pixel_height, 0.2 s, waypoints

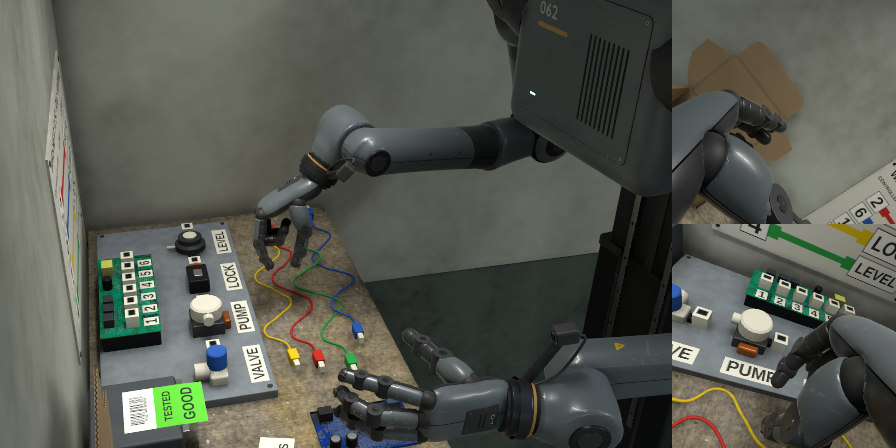R -72 690 1122, 4 97 -24, -100 3 -3, 12, tips 17 26 124, 25 66 125, 6 44 75, -13 40 67. L 61 570 719, -78 -8 62, 62 4 78, 96, tips 17 13 122, 29 -106 123, 6 -107 125, -18 -107 121. Base. Camera 788, 1 49 87, 100 -2 0

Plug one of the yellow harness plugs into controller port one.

R285272096483498496499t500500500i500500500m500501500r500500500 L381361218
